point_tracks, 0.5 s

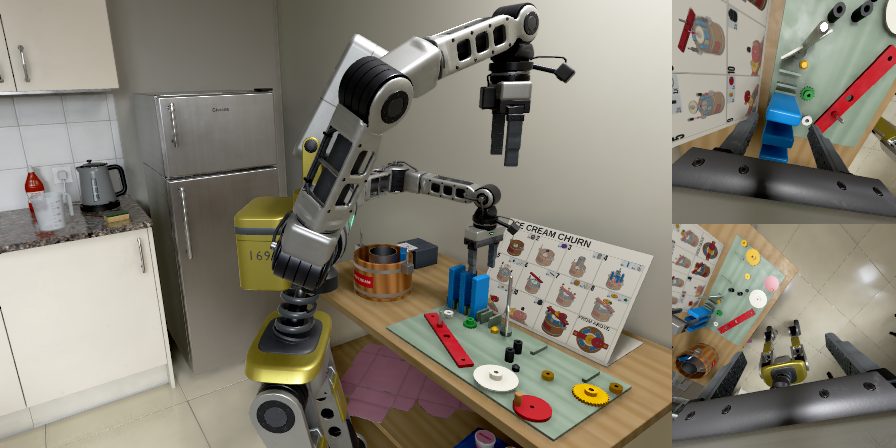R 295 -124 825, 2 95 30, -13 30 -95, 110. L 423 122 1362, 3 95 30, -85 18 -50, 69. Base. Camera 712, -2 -95 -30
0: (508.5, 81.0, 0.789)
1: (495.2, 146.8, 0.887)
2: (511.0, 158.6, 0.764)
10: (483.7, 225.8, 1.326)
11: (470.0, 268.7, 1.340)
12: (491.3, 261.6, 1.385)
base: (0.000, 0.000, 0.000)

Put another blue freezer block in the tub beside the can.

0: (508.4, 81.0, 0.789)
1: (495.2, 146.7, 0.887)
2: (511.0, 158.6, 0.764)
10: (483.0, 237.0, 1.338)
11: (468.8, 279.1, 1.353)
12: (490.6, 272.4, 1.395)
